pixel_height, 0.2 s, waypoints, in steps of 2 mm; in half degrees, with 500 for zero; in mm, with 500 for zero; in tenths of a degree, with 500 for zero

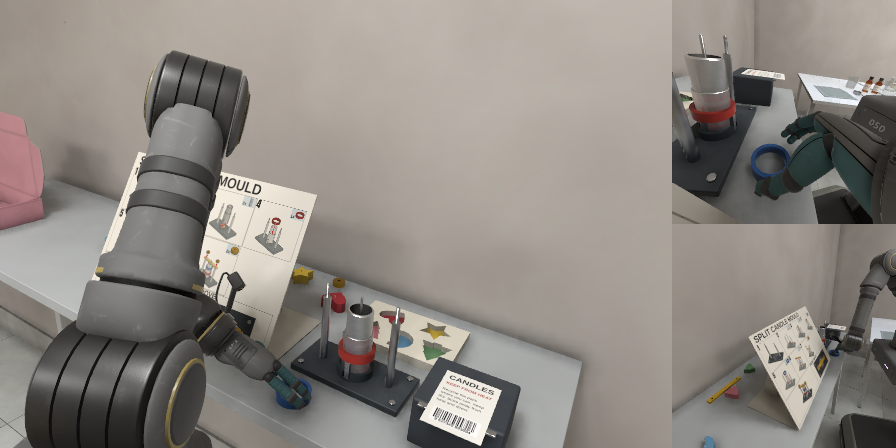R -39 485 588, 52 79 33, 62 -8 -78, 66, tips 13 0 104, 18 79 105, 4 78 105. Base. Camera 1313, 2 36 93, 100 -7 0

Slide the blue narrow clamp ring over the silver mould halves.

R292387408500500500501t500500500i500500500m500501500
